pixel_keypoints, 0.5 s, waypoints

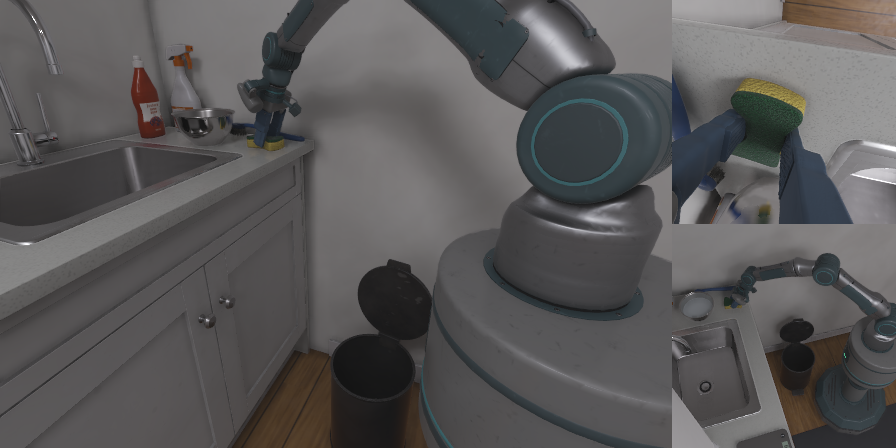R -212 -234 992, -34 70 62, -51 42 -75, 41. Camera 1163, 1 -90 -43

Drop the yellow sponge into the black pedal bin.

R437293470433352470421358476
